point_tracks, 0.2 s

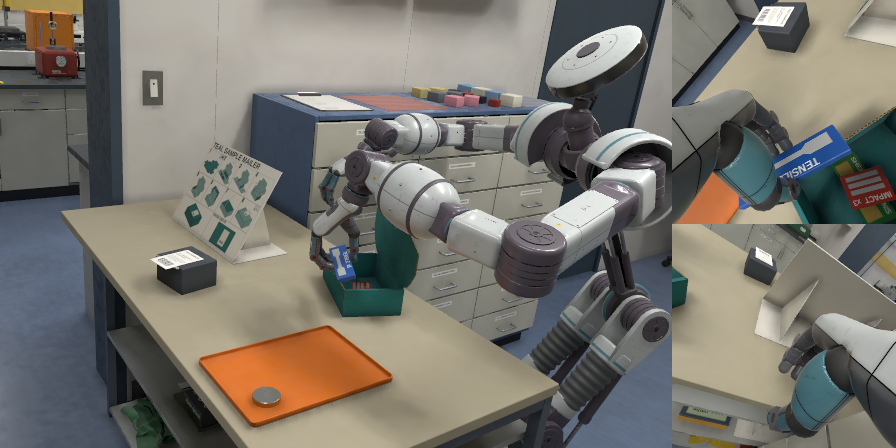R 16 -76 2069, -15 94 31, -91 0 -42, 50, tips 21 23 153, 30 93 155, 6 94 154. L 11 86 1591, 23 87 44, 96 -27 2, 38, tips 21 -28 153, 33 -87 154, 9 -87 154. Base. Camera 759, 9 -94 -33
0: (345.8, 163.6, 2.032)
1: (349.9, 199.7, 2.084)
2: (330.2, 199.3, 2.054)
3: (0.021, 0.023, 0.153)
4: (0.030, 0.093, 0.155)
5: (0.006, 0.094, 0.154)
10: (327.9, 215.7, 1.538)
11: (350.7, 254.6, 1.592)
12: (328.0, 260.9, 1.591)
13: (0.021, -0.028, 0.153)
14: (0.033, -0.087, 0.154)
15: (0.009, -0.087, 0.154)
base: (0.000, 0.000, 0.000)

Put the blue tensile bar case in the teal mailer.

0: (345.8, 163.7, 2.032)
1: (349.8, 199.8, 2.084)
2: (330.2, 199.4, 2.054)
3: (0.022, 0.023, 0.153)
4: (0.029, 0.093, 0.155)
10: (323.5, 210.5, 1.588)
11: (346.6, 247.9, 1.638)
12: (330.3, 252.8, 1.643)
13: (0.025, -0.066, 0.140)
14: (0.031, -0.068, 0.149)
15: (0.008, -0.070, 0.148)
